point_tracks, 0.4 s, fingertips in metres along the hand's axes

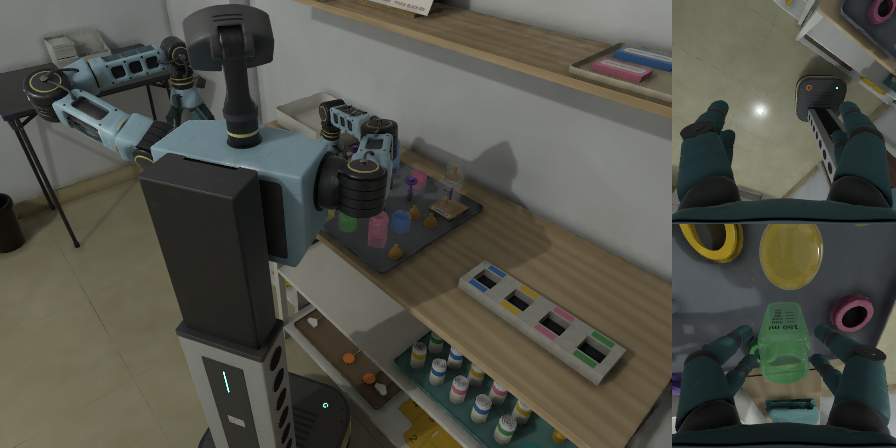R -27 -186 1531, -8 69 72, -86 32 -40, 63, tips 19 -40 131, 19 39 131, -19 39 131, -19 -40 131. L -404 -263 1297, 0 78 62, 94 21 -27, 112, tips 19 66 131, 19 -66 131, -19 -66 131, -19 66 131. Base. Camera 893, 0 -78 -62
0: (329.6, 138.1, 1.445)
1: (337.5, 164.2, 1.548)
2: (316.0, 171.0, 1.515)
3 thumb: (0.019, -0.040, 0.131)
4 index: (0.019, 0.039, 0.131)
5 middle: (-0.019, 0.039, 0.131)
6 ring: (-0.019, -0.040, 0.131)
10: (183.8, 89.5, 1.223)
11: (212.6, 134.1, 1.280)
12: (172.9, 126.7, 1.315)
13 thumb: (0.019, 0.066, 0.131)
14 index: (0.019, -0.066, 0.131)
15 middle: (-0.019, -0.066, 0.131)
16 ring: (-0.019, 0.066, 0.131)
base: (0.000, 0.000, 0.000)

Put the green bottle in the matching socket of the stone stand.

0: (329.5, 139.0, 1.447)
1: (336.7, 165.3, 1.549)
2: (316.8, 171.6, 1.517)
3 thumb: (0.019, -0.035, 0.131)
4 index: (0.019, 0.034, 0.131)
5 middle: (-0.019, 0.034, 0.131)
6 ring: (-0.019, -0.035, 0.131)
10: (183.8, 89.6, 1.223)
11: (212.6, 134.1, 1.280)
12: (172.8, 126.7, 1.315)
